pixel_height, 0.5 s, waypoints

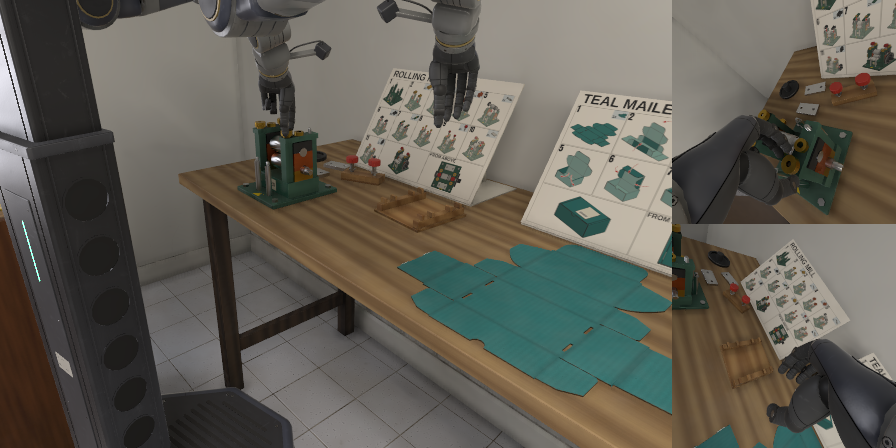R 184 164 833, 0 100 0, 27 0 96, 44, tips 15 17 124, 22 76 126, 4 76 126, -13 76 121, -27 78 109. L -111 234 1052, 0 100 0, 0 0 -100, 31, tips 15 -24 124, 23 -70 125, 7 -70 126, -10 -40 66, -21 -39 59. Base. Camera 411, 0 41 91, 100 0 0

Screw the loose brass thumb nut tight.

R439115247t500500500i500501500m500500500l500500500 L285126177500500500486t500493500i500507500m499507500r500500500l500500500
